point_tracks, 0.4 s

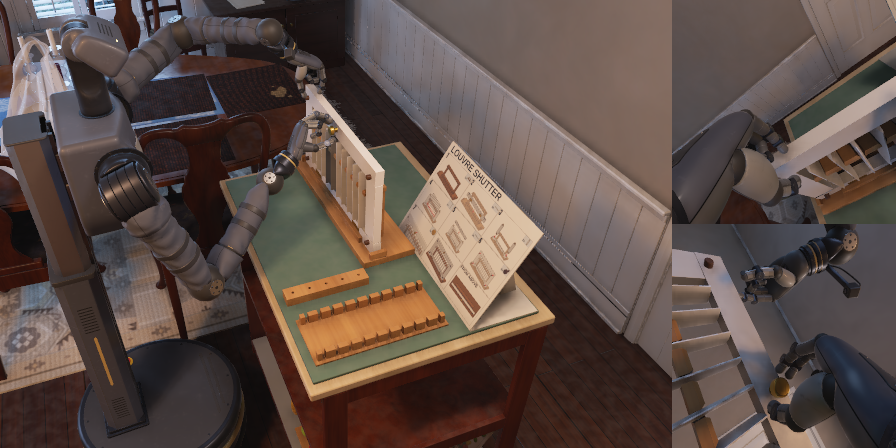R -18 -254 1758, 93 -21 31, -19 -98 -7, 35, tips 14 22 124, 24 71 125, 6 72 125, -10 40 62, -21 39 56. L -70 -386 1874, 3 77 63, -92 27 -28, 18, tips 15 -23 124, 15 -70 126, 6 -43 74, -10 -40 66, -21 -39 59. Base. Camera 1191, -1 -78 -63
0: (286.6, 137.2, 1.720)
1: (330.2, 139.8, 1.760)
2: (326.3, 120.1, 1.756)
3: (0.014, 0.022, 0.124)
4: (0.024, 0.071, 0.125)
5: (0.006, 0.072, 0.125)
6: (-0.010, 0.040, 0.062)
7: (-0.021, 0.039, 0.056)
10: (308.5, 51.9, 1.798)
11: (304.8, 92.1, 1.868)
12: (317.1, 89.3, 1.879)
13: (0.015, -0.023, 0.124)
14: (0.015, -0.070, 0.126)
15: (0.006, -0.043, 0.074)
16: (-0.010, -0.040, 0.066)
17: (-0.021, -0.039, 0.059)
base: (0.000, 0.000, 0.000)

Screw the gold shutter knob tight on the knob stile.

0: (281.1, 138.0, 1.716)
1: (324.9, 140.6, 1.756)
2: (321.0, 121.0, 1.752)
3: (0.014, 0.023, 0.125)
6: (-0.010, 0.041, 0.065)
7: (-0.021, 0.039, 0.059)
10: (309.3, 55.0, 1.804)
11: (304.4, 94.9, 1.874)
12: (317.1, 92.3, 1.886)
13: (0.015, -0.024, 0.125)
14: (0.015, -0.071, 0.126)
15: (0.006, -0.044, 0.074)
17: (-0.021, -0.039, 0.060)
